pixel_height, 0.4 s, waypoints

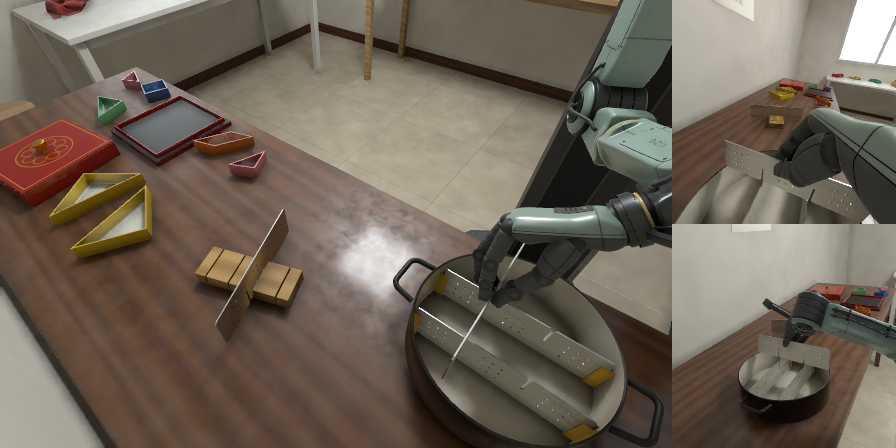R 209 432 252, -39 86 -33, -78 -13 61, 0, tips 20 50 149, 27 66 151, 6 65 150, -16 64 145. Base. Camera 596, -2 75 67, 100 3 0

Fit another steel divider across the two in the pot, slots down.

R486306124501500500500t503518493i500491497m500496498r500499500 B500500500
